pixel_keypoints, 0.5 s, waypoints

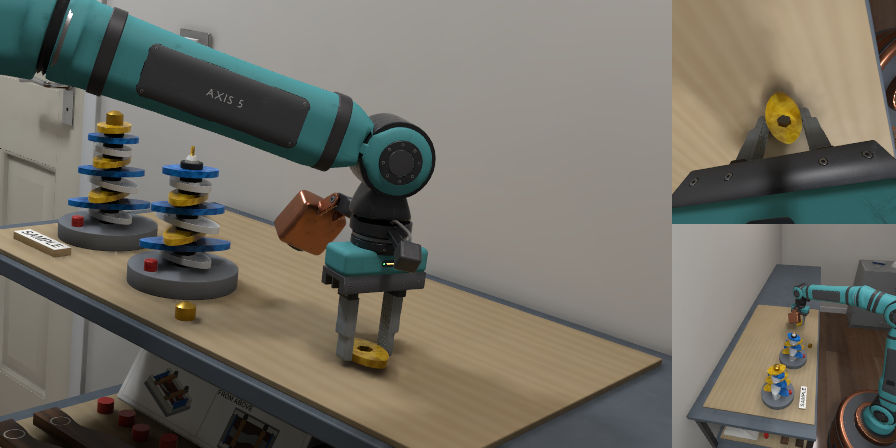R 34 140 1112, -12 97 23, -85 3 -53, 45. Base. Camera 417, 11 -97 -23

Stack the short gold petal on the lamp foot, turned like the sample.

R460331557471478549429476563
